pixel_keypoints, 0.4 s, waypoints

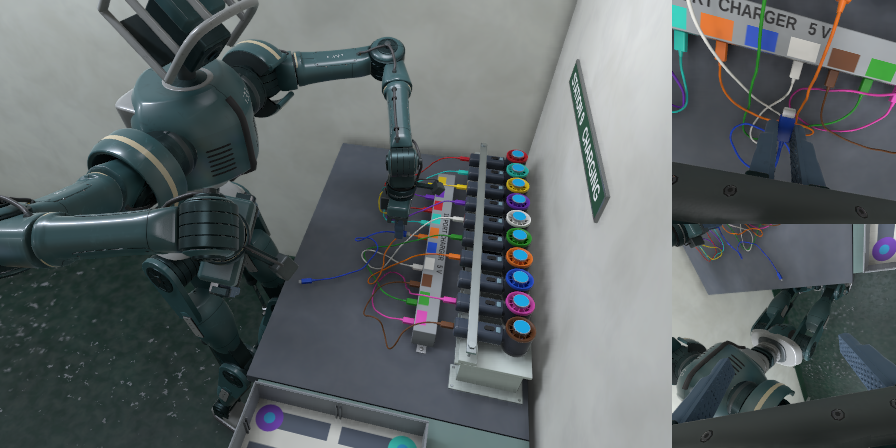R -141 39 743, -2 17 99, -21 96 -17, 110. L 158 17 1229, 6 73 68, -24 67 -70, 14. Base. Camera 1012, -1 -72 -69

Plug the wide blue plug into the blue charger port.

R390521500 L574481539571537540572529532
